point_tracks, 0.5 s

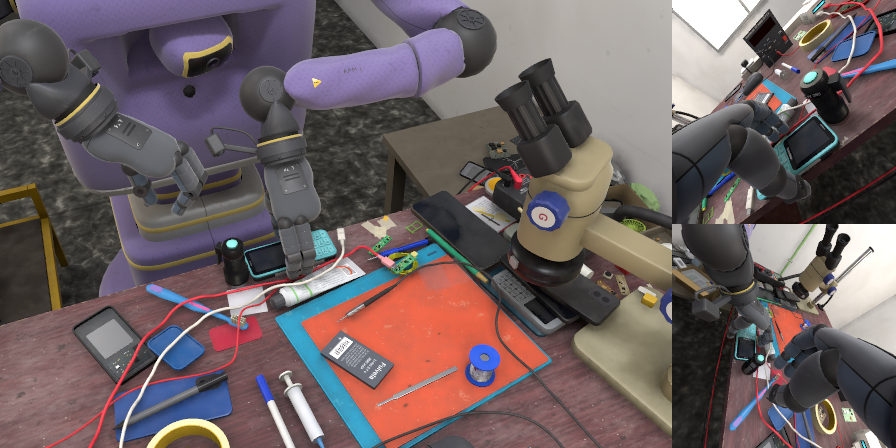R -194 -31 747, -1 71 70, 98 13 -13, 22, tips 16 21 106, 26 59 107, 7 59 107. L -62 32 876, 2 76 65, -38 -60 71, 64, tips 17 0 106, 26 -80 107, 7 -80 107. Camera 1413, 0 -72 -70
0: (143.4, 107.5, 0.663)
1: (147.1, 193.4, 0.749)
2: (181.9, 198.0, 0.744)
3: (0.016, 0.021, 0.106)
4: (0.026, 0.059, 0.107)
5: (0.007, 0.059, 0.107)
10: (281.8, 174.3, 0.798)
11: (278.4, 227.8, 0.906)
12: (299.0, 267.2, 0.846)
13: (0.017, 0.000, 0.106)
14: (0.026, -0.080, 0.107)
15: (0.007, -0.080, 0.107)

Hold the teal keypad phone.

0: (143.5, 107.4, 0.663)
1: (147.2, 193.4, 0.750)
2: (181.9, 198.0, 0.744)
10: (282.4, 177.2, 0.801)
11: (278.9, 230.1, 0.909)
12: (299.5, 269.7, 0.849)
13: (0.017, -0.001, 0.106)
14: (0.026, -0.081, 0.107)
